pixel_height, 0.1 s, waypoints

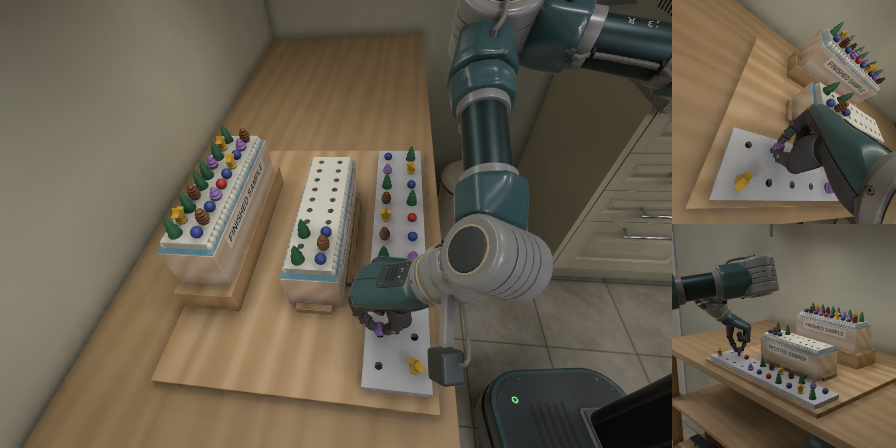R 16 459 206, -1 100 0, -92 -1 40, 1, tips 15 34 124, 17 57 126, 6 44 68, -10 40 60, -21 40 55. Camera 518, -7 75 66, 100 10 0

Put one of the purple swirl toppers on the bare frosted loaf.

R365285112500501500499t501511496i501490496m500500496r500501496l500501497
